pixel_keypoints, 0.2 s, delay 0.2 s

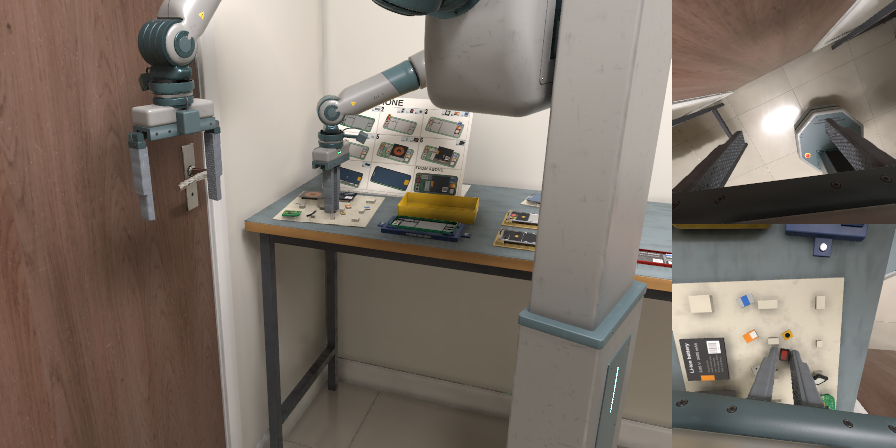R -11 -46 1649, 1 94 34, -44 30 -85, 21. L -260 -37 1041, 1 94 34, 63 -26 73, 128. Base. Camera 534, 0 -94 -34

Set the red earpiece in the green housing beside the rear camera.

R494409500497472497492476502 L341361500
